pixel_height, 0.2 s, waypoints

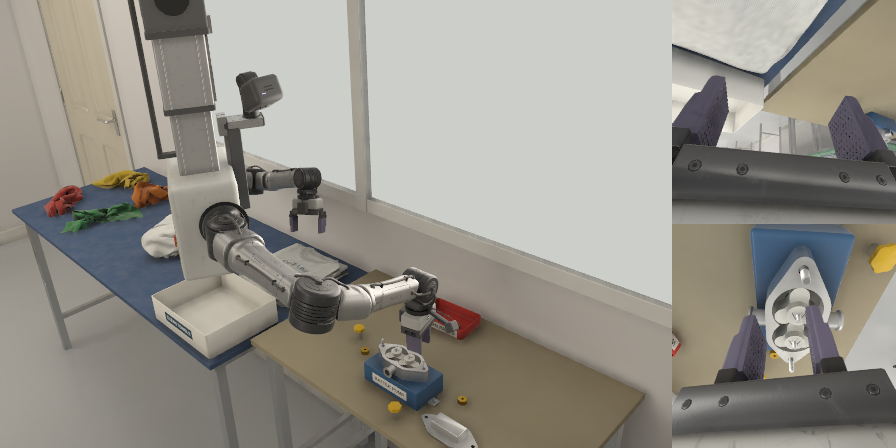R 154 1019 1338, 0 100 0, -55 0 -84, 39. L -154 983 1947, -5 94 -34, 92 -9 -39, 94. Base. Camera 1173, -3 45 89, 100 6 0

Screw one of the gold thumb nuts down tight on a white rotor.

R440350146500474500500 L307228190 B500500500
